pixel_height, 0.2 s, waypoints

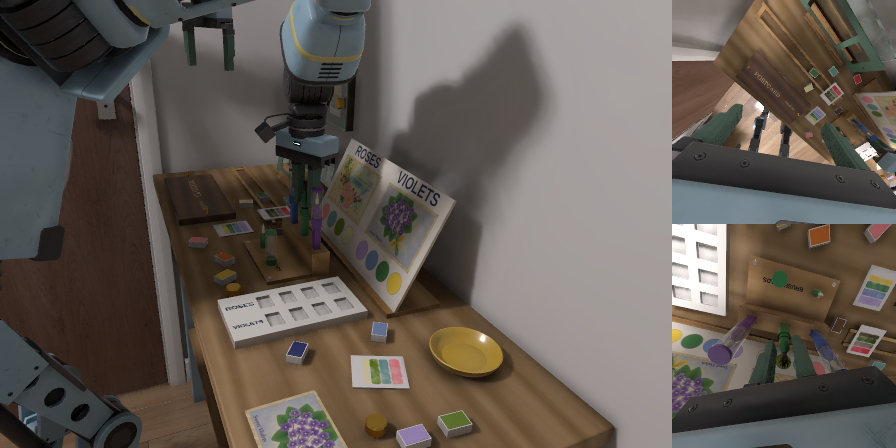R -43 323 839, 0 100 0, -77 0 63, 23. L -278 121 1137, 0 100 0, 82 0 -57, 110. Base. Camera 443, 2 41 91, 100 -4 0

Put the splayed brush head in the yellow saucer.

R305197120500555500500 B500500500
